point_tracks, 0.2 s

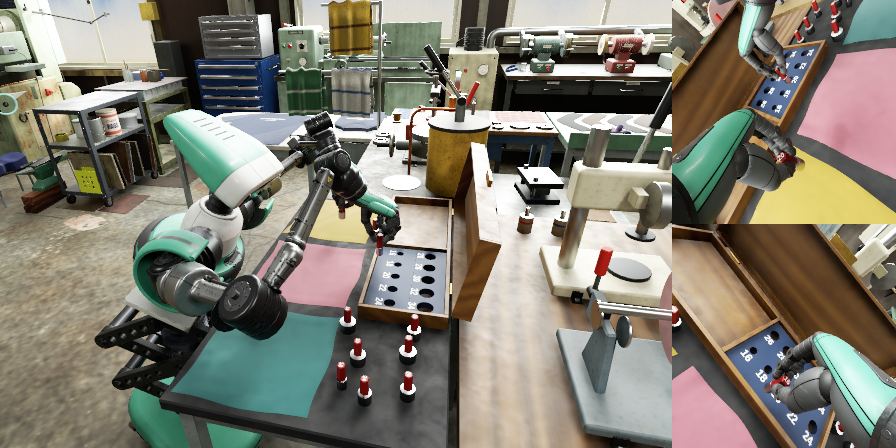R 102 30 994, 5 88 48, 99 -10 9, 5, tips 15 36 124, 23 54 125, 5 58 125, -10 43 56, -22 42 51. L 15 -55 1149, 3 88 47, -65 -34 67, 5, tips 14 -34 124, 23 -52 125, 5 -57 125, -10 -43 56, -22 -42 51. Base. Camera 606, -3 -88 -47
0: (378.8, 188.9, 0.937)
1: (373.3, 236.3, 0.993)
2: (383.8, 235.2, 0.995)
3: (0.015, 0.036, 0.124)
4: (0.023, 0.054, 0.125)
5: (0.005, 0.058, 0.125)
6: (-0.010, 0.043, 0.056)
7: (-0.022, 0.042, 0.051)
10: (339.6, 160.6, 1.092)
11: (337.4, 201.1, 1.158)
12: (343.6, 204.0, 1.140)
13: (0.014, -0.034, 0.124)
14: (0.023, -0.052, 0.125)
15: (0.005, -0.057, 0.125)
16: (-0.010, -0.043, 0.056)
17: (-0.022, -0.042, 0.051)
base: (0.000, 0.000, 0.000)

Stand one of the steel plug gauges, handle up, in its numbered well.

0: (390.2, 184.4, 0.961)
1: (385.6, 230.8, 1.017)
2: (393.8, 230.0, 1.019)
3: (0.015, 0.048, 0.120)
4: (0.022, 0.050, 0.123)
5: (0.005, 0.050, 0.121)
6: (-0.010, 0.044, 0.056)
7: (-0.021, 0.042, 0.051)
10: (339.5, 160.4, 1.092)
11: (338.0, 201.2, 1.155)
12: (342.9, 203.5, 1.142)
13: (0.016, -0.049, 0.119)
14: (0.022, -0.046, 0.123)
15: (0.005, -0.049, 0.121)
17: (-0.021, -0.041, 0.052)
